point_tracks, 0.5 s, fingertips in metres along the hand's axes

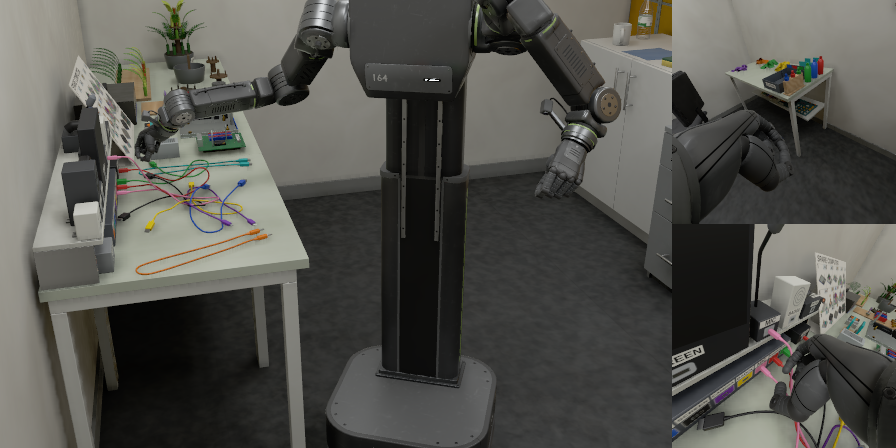R -518 -166 2095, -34 93 16, -55 -33 77, 6, tips 14 26 90, 15 53 92, 5 36 61, -9 35 54, -18 33 49. L 371 -51 1464, -47 76 45, 19 -41 89, 0, tips 14 -36 90, 16 -46 91, 5 -37 57, -8 -35 51, -18 -34 46. Base. Camera 827, -3 -91 -41
0: (153.1, 117.1, 2.076)
1: (140.9, 161.4, 2.085)
2: (137.4, 158.8, 2.105)
3 thumb: (0.014, 0.026, 0.090)
4 index: (0.015, 0.053, 0.092)
5 middle: (0.005, 0.036, 0.061)
6 ring: (-0.009, 0.035, 0.054)
7 little: (-0.018, 0.033, 0.049)
10: (574.9, 142.8, 1.410)
11: (535.5, 193.1, 1.473)
12: (535.9, 197.2, 1.455)
13 thumb: (0.014, -0.036, 0.090)
14 index: (0.016, -0.046, 0.091)
15 middle: (0.005, -0.037, 0.057)
16 ring: (-0.008, -0.035, 0.051)
17 little: (-0.018, -0.034, 0.046)
base: (0.000, 0.000, 0.000)

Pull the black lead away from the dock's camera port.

0: (146.0, 151.4, 2.087)
1: (137.3, 196.3, 2.089)
2: (131.8, 194.0, 2.106)
4 index: (0.014, 0.053, 0.092)
5 middle: (0.005, 0.036, 0.062)
6 ring: (-0.009, 0.034, 0.055)
7 little: (-0.017, 0.033, 0.050)
10: (574.6, 142.9, 1.410)
11: (535.3, 193.3, 1.473)
12: (535.7, 197.4, 1.455)
13 thumb: (0.015, -0.038, 0.089)
14 index: (0.017, -0.044, 0.091)
